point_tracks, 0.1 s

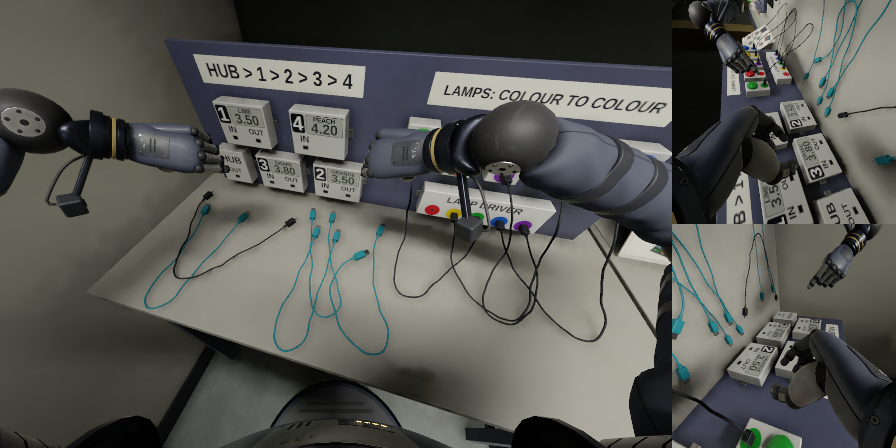R 91 -100 438, 6 -10 99, -100 -5 5, 18, tips 15 24 124, 15 70 125, 7 44 74, -10 40 66, -21 39 59. L -250 -115 458, 13 -9 99, -99 -12 12, 18, tips 15 -24 124, 15 -70 125, 6 -43 74, -10 -40 66, -22 -40 59. Base. Head 0 48. Camera 1322, 0 -67 -74
0: (394.4, 161.4, 0.319)
1: (391.6, 172.3, 0.437)
2: (371.9, 171.5, 0.439)
3: (0.015, 0.024, 0.124)
4: (0.015, 0.070, 0.125)
5: (0.007, 0.044, 0.074)
6: (-0.010, 0.040, 0.066)
7: (-0.021, 0.039, 0.059)
10: (159.8, 154.3, 0.340)
11: (204.3, 165.8, 0.460)
12: (221.3, 167.5, 0.456)
13: (0.015, -0.024, 0.124)
14: (0.015, -0.070, 0.125)
15: (0.006, -0.043, 0.074)
16: (-0.010, -0.040, 0.066)
17: (-0.022, -0.040, 0.059)
base: (0.000, 0.000, 0.000)
head: (0.001, 0.838)

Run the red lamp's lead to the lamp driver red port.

0: (393.9, 161.4, 0.319)
1: (391.4, 172.3, 0.437)
2: (371.5, 171.5, 0.439)
3: (0.015, 0.023, 0.124)
4: (0.015, 0.070, 0.126)
5: (0.006, 0.044, 0.074)
10: (159.1, 154.4, 0.339)
11: (203.8, 165.8, 0.460)
12: (221.0, 167.5, 0.456)
14: (0.014, -0.070, 0.125)
17: (-0.021, -0.040, 0.060)
